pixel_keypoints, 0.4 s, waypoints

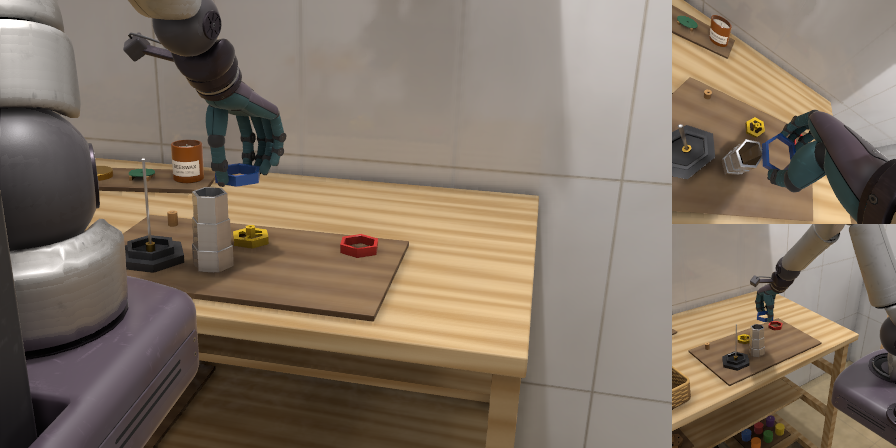R -134 -74 1085, -1 94 35, 45 -31 84, 52, tips 16 14 124, 21 80 126, 4 80 125, -13 72 122, -27 74 109. Camera 469, 1 -94 -35

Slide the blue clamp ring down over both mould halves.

R369291505367430509378412503t503539489i499475495m500485496r500500500l500500500
